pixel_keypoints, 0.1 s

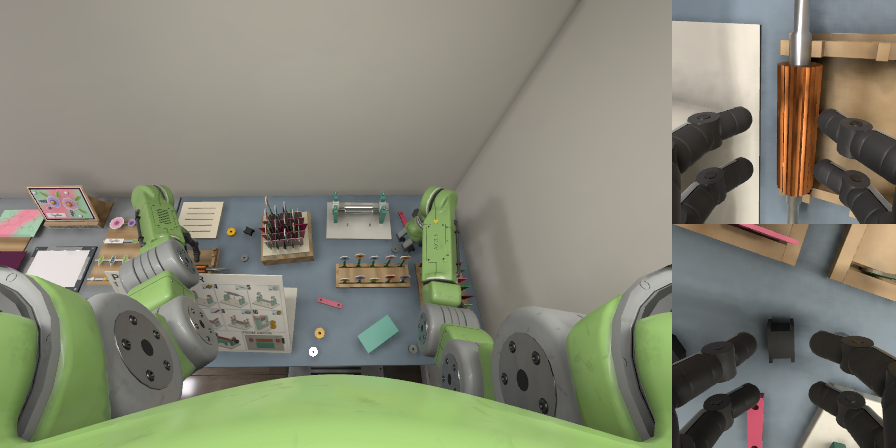R 253 57 919, -1 42 91, -94 31 -16, 32, tips 19 -24 146, 18 24 147, -18 24 146, -18 -24 146. L -471 131 876, 0 76 64, 0 -64 76, 40, tips 18 28 147, 18 -28 147, -18 -28 146, -18 28 147. Base. Head 0 62. Camera 895, 0 -47 -88

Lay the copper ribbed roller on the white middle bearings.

R585502500583520501567529499t500500500i500501500m500500500r500500500 L340524520358552522349576515t500499500i500500500m500500500r500500500 B500500500
